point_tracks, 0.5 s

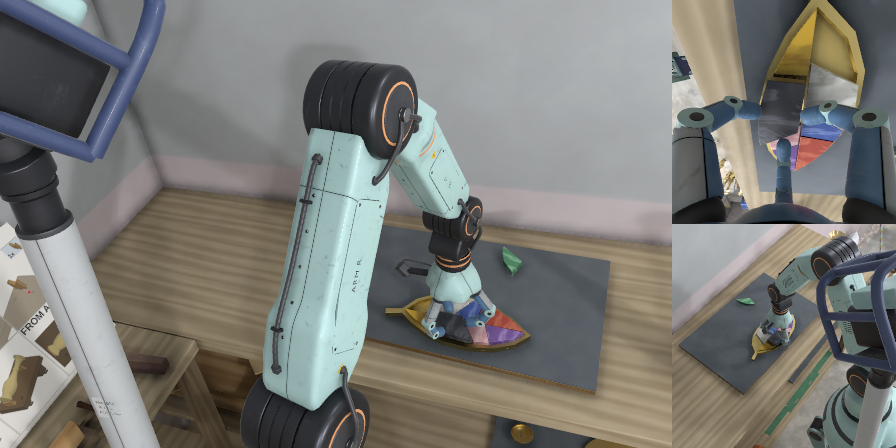R 218 182 1104, 13 79 60, 76 -46 45, 46, tips 0 -36 136, 24 14 132, -25 14 133. Base. Camera 900, -13 -77 -62
0: (452.2, 273.4, 1.031)
1: (440.6, 330.8, 1.089)
2: (464.6, 311.7, 1.118)
3: (0.000, -0.036, 0.136)
4: (0.024, 0.014, 0.132)
5: (-0.025, 0.014, 0.133)
base: (0.000, 0.000, 0.000)

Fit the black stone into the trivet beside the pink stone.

0: (453.7, 272.6, 1.040)
1: (444.5, 329.0, 1.097)
2: (462.2, 314.3, 1.122)
3: (0.000, -0.027, 0.132)
4: (0.022, 0.008, 0.130)
5: (-0.022, 0.010, 0.131)
